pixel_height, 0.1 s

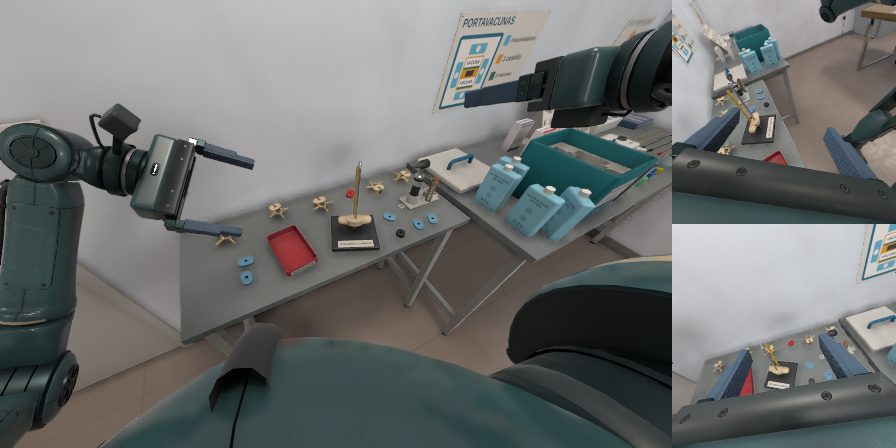R 235 103 355, -36 40 85, 93 4 37, 88. L -153 226 283, 88 44 18, -3 42 -91, 110. Base. Camera 564, 0 72 70, 100 0 0

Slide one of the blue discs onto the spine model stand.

R460102444499486498478 L239194338
